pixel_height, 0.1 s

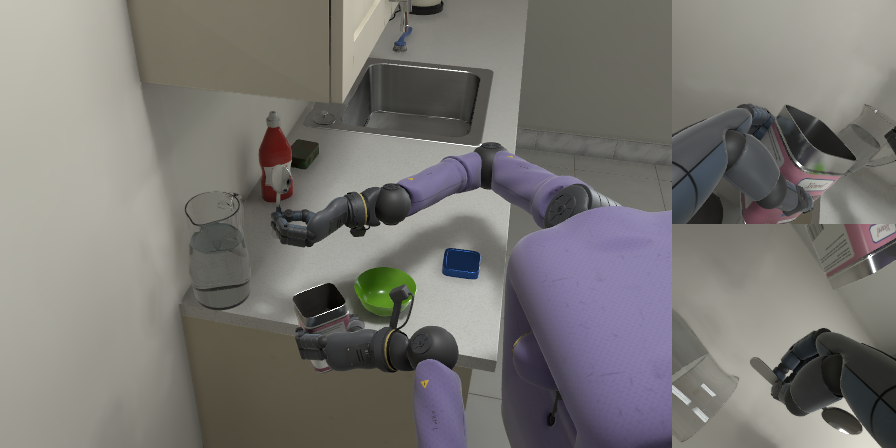R -98 702 996, -95 -12 30, -31 8 -95, 0, tips 17 35 104, 26 46 105, 7 46 105. L -12 780 803, -31 42 85, 91 -12 39, 67, tips 16 0 106, 26 -83 106, 7 -83 106. Camera 929, 0 58 81, 100 0 0

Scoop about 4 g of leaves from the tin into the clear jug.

R274216239512488509500t502521490i500484490m500489493 L328328153495501490486t502466497i500527497m500515500
